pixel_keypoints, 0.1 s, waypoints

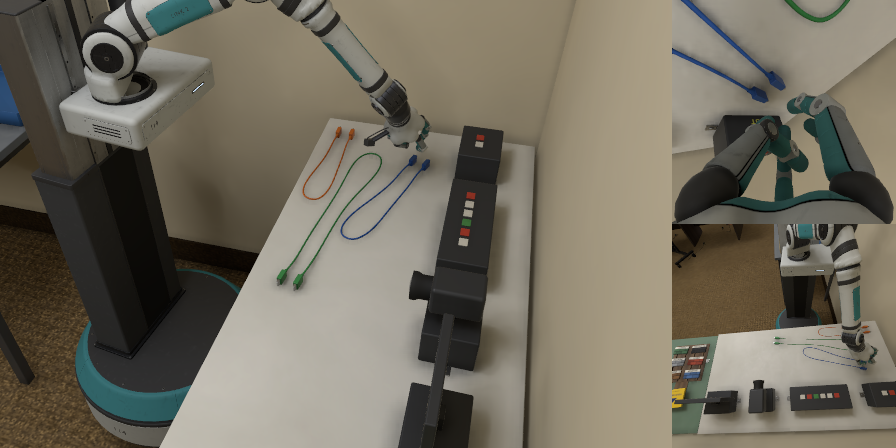R 208 -220 1667, 34 30 89, 47 -88 11, 40, tips 0 28 100, 19 -7 146, 21 28 147, -12 17 146, -19 -7 146. Base. Camera 1012, 0 -75 -66

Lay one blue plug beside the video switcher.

R562359508569400507578376507t500499500i500500500m500500499r500500500l500500500 B500501500
